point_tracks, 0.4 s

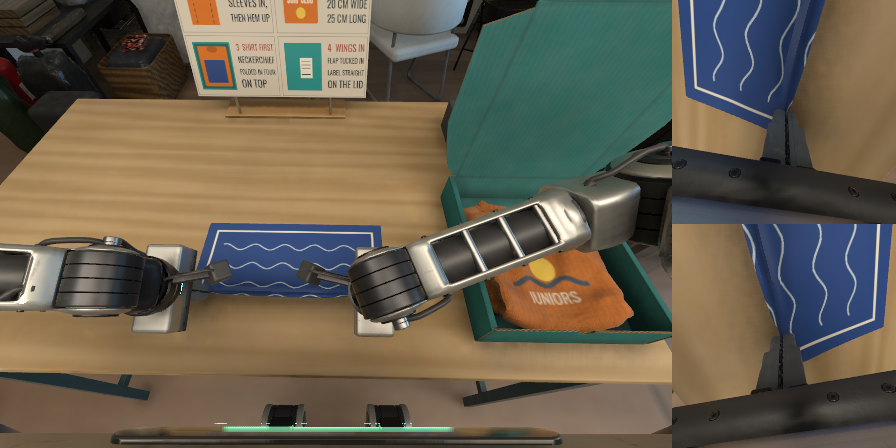R 49 117 490, 0 28 96, 2 -96 28, 2. L -226 112 491, 1 27 96, -2 96 -27, 2. Base. Head 0 55. Camera 1288, 0 -57 -82
0: (373.5, 289.1, 0.374)
1: (364.8, 300.8, 0.487)
2: (364.7, 287.3, 0.493)
10: (155.8, 285.9, 0.375)
11: (197.4, 297.6, 0.488)
12: (199.3, 284.2, 0.494)
base: (0.000, 0.000, 0.000)
head: (0.001, 0.961)

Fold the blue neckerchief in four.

0: (373.7, 285.1, 0.371)
1: (365.1, 307.3, 0.478)
2: (364.8, 282.4, 0.491)
10: (153.9, 281.8, 0.373)
11: (194.7, 303.2, 0.480)
12: (198.5, 279.9, 0.492)
